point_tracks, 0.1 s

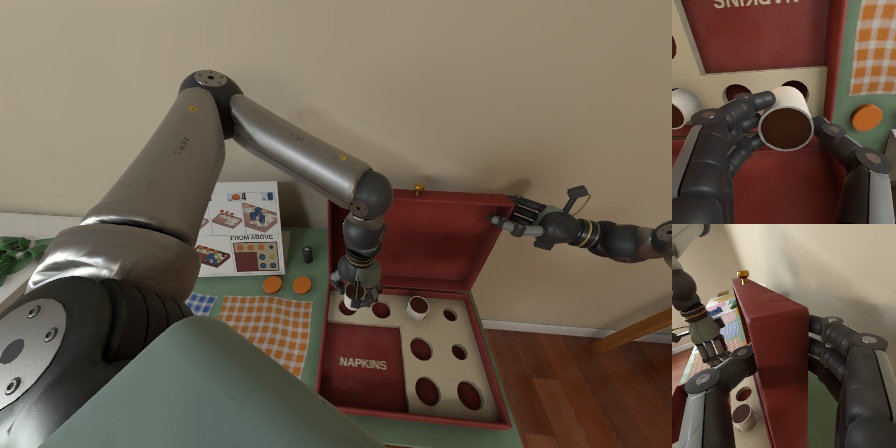R 371 -24 561, -90 -27 34, 44 -52 73, 32, tips 0 -25 145, 23 25 147, 0 24 146, -23 25 147. L 49 171 599, -1 70 72, -97 -17 15, 46, tips 0 35 145, 23 -17 147, 0 -29 147, -23 -22 147. Base. Head 32 46. Camera 682, 0 -70 -72
0: (556.7, 226.9, 0.520)
1: (494.7, 218.2, 0.542)
2: (493.7, 207.2, 0.580)
3: (0.000, -0.025, 0.145)
4: (0.023, 0.025, 0.147)
5: (0.000, 0.024, 0.146)
6: (-0.023, 0.025, 0.147)
10: (358.5, 264.0, 0.513)
11: (341.7, 288.9, 0.604)
12: (368.0, 294.5, 0.594)
13: (0.000, 0.035, 0.145)
14: (0.023, -0.017, 0.147)
15: (0.000, -0.029, 0.147)
16: (-0.023, -0.022, 0.147)
base: (0.000, 0.000, 0.000)
head: (0.551, 0.799)

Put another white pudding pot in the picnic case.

0: (556.8, 227.1, 0.520)
1: (494.8, 218.3, 0.542)
2: (493.8, 207.4, 0.580)
3: (0.000, -0.026, 0.145)
4: (0.023, 0.024, 0.147)
5: (0.000, 0.023, 0.146)
6: (-0.023, 0.024, 0.146)
10: (375.2, 264.0, 0.520)
11: (358.9, 289.4, 0.609)
12: (379.4, 293.3, 0.602)
13: (0.000, 0.022, 0.142)
14: (0.023, -0.012, 0.145)
15: (0.000, -0.023, 0.145)
16: (-0.023, -0.014, 0.145)
head: (0.548, 0.798)
